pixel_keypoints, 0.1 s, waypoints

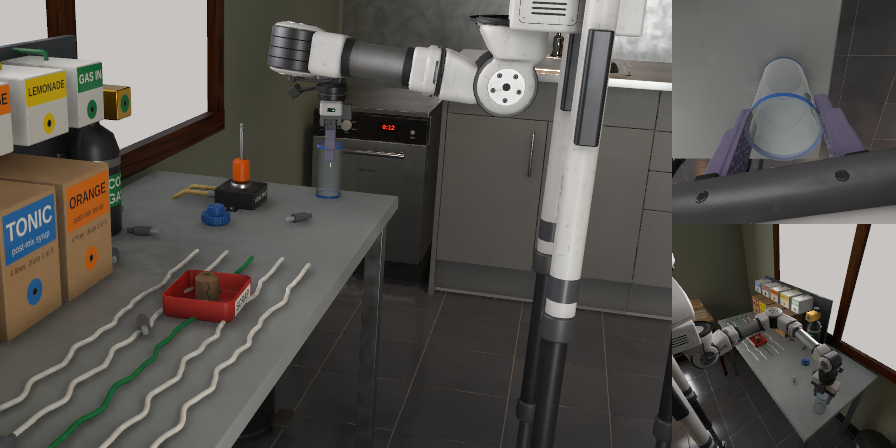R -13 -157 1975, -3 95 30, 2 -30 95, 55. Base. Camera 547, 4 -95 -30

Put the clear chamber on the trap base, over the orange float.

R494266489492353490493344487 B500500500
